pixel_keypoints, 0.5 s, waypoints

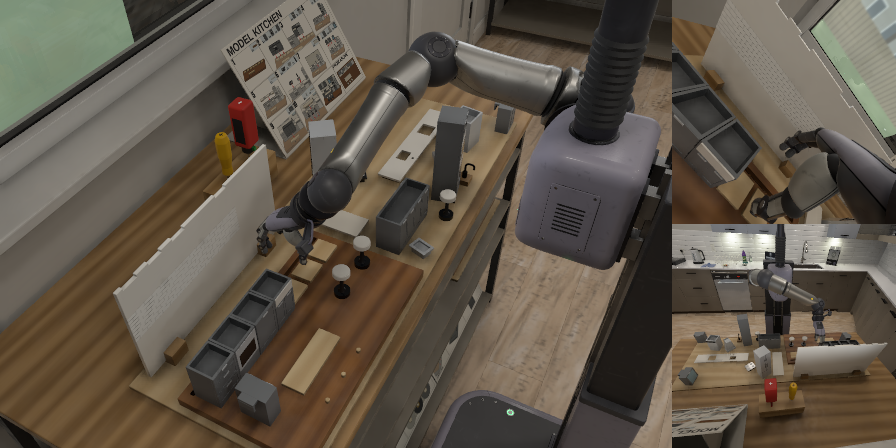R -93 52 1174, 5 71 70, -88 -31 37, 64, tips 12 1 104, 20 78 105, 5 78 105, -8 34 55. Base. Camera 993, -4 -72 -69

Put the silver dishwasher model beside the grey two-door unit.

R441468501469553500428529502t500500500r500500500 B499365499
